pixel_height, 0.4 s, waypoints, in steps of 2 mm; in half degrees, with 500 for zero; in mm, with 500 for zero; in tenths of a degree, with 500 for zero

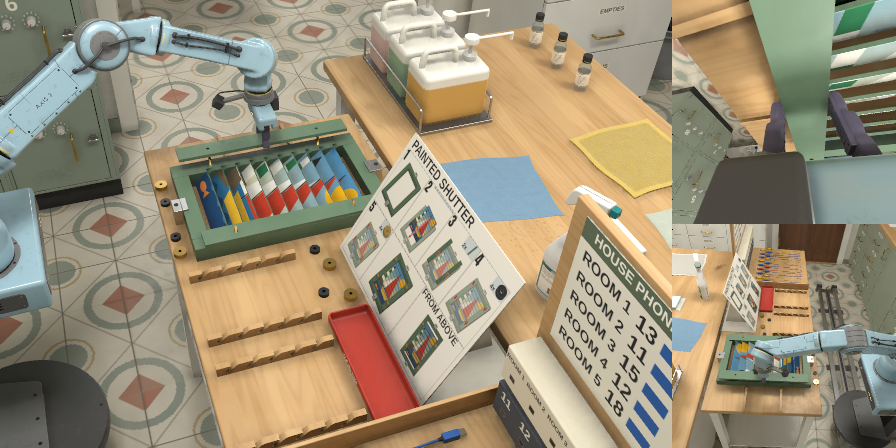R -158 1048 1478, -1 100 0, 33 1 -94, 43. Base. Camera 1968, 1 67 74, 100 -2 0

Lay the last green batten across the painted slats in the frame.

R261133460500500500491 B500500500
